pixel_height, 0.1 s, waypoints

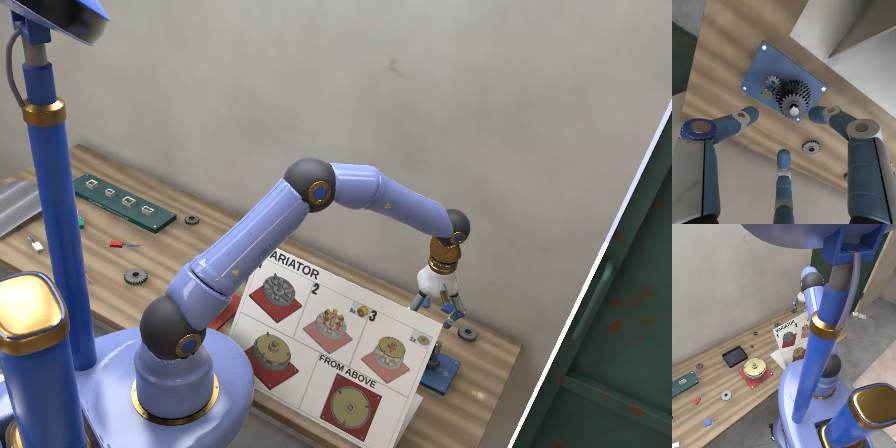R 333 983 1037, 4 100 2, -90 3 44, 65, tips 0 -41 146, 35 20 147, -35 20 147. Base. Camera 1130, 7 59 81, 99 -12 0

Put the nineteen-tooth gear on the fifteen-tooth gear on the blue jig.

R397294151498489502501t500500500i500500500m500500500 B500500500
